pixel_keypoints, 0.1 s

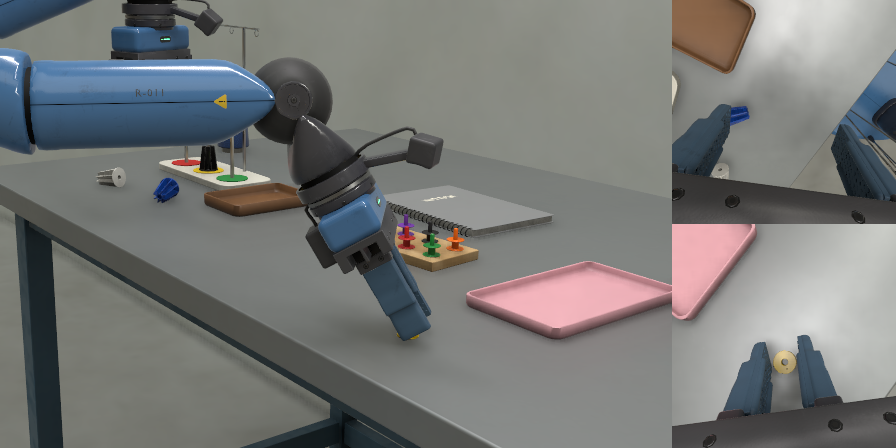R 69 83 871, 49 85 17, -11 25 -96, 26. L -238 -134 1249, -2 97 26, -56 21 -80, 94. Camera 323, 2 -97 -26

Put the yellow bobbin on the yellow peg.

R510467500575629486574640515 L315207500
